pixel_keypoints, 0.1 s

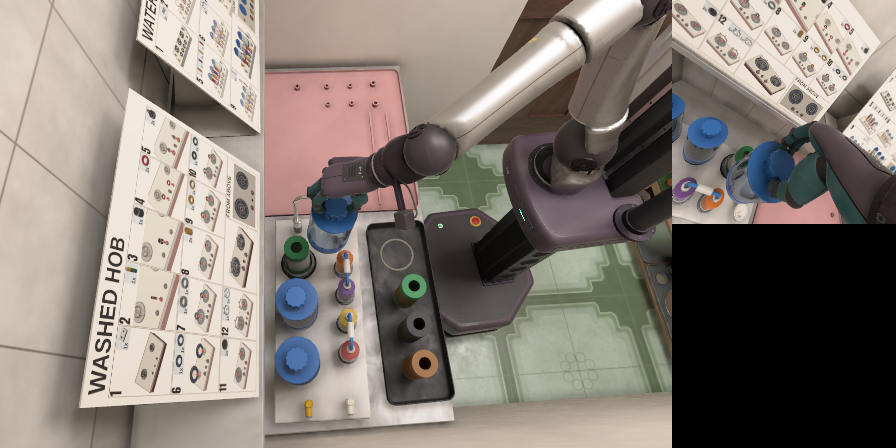R 0 -34 794, -13 35 93, -99 -10 -10, 40, tips 15 18 124, 24 74 125, 5 74 125, -10 42 56, -22 41 51. Base. Camera 1881, 3 -38 -92

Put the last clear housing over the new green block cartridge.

R478444511482485510459487506t502529492i498486497m500487496r499500501l500500500 B500500500
